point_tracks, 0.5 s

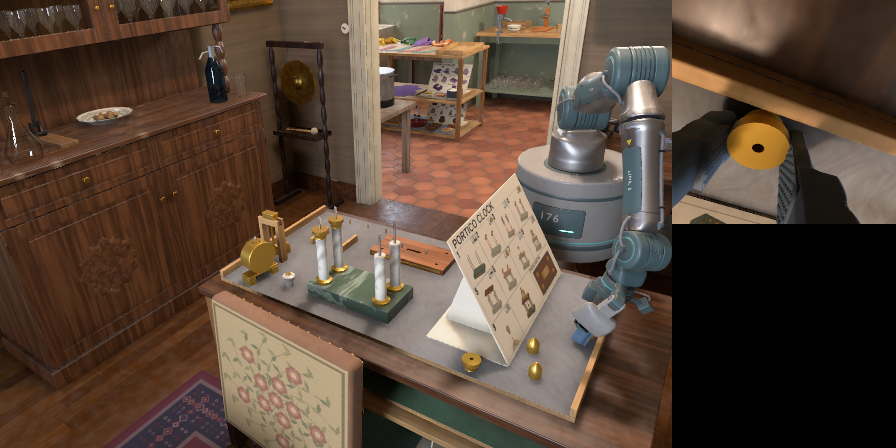R 542 248 1130, -19 79 58, -52 42 -74, 36. Base. Camera 796, -6 -89 -45
0: (607.2, 297.0, 1.060)
1: (582.1, 328.1, 1.151)
2: (577.8, 342.8, 1.109)
base: (0.000, 0.000, 0.000)

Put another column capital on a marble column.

0: (603.8, 271.7, 1.037)
1: (578.1, 306.3, 1.125)
2: (574.4, 318.1, 1.091)
